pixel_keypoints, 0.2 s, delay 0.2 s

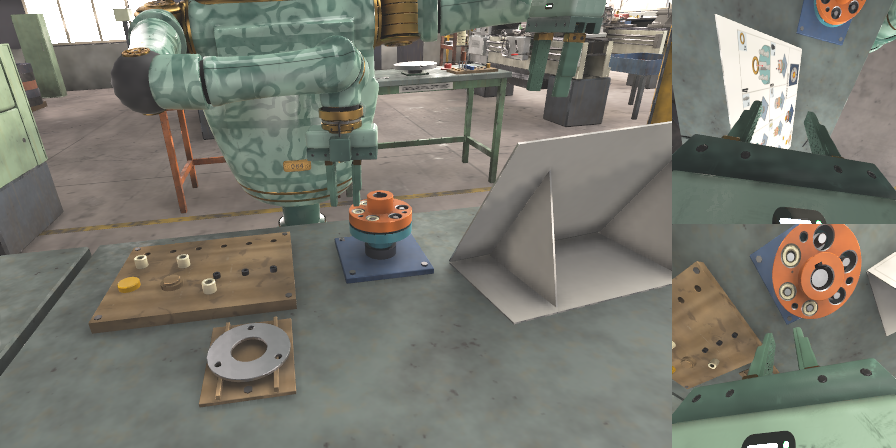R 16 -44 747, 6 91 42, 99 0 -12, 27. L 319 -209 665, -4 91 40, -12 -40 91, 60. Base. Camera 408, -5 -90 -43

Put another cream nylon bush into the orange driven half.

R450392483441499475473493493 L729160500 B500500500
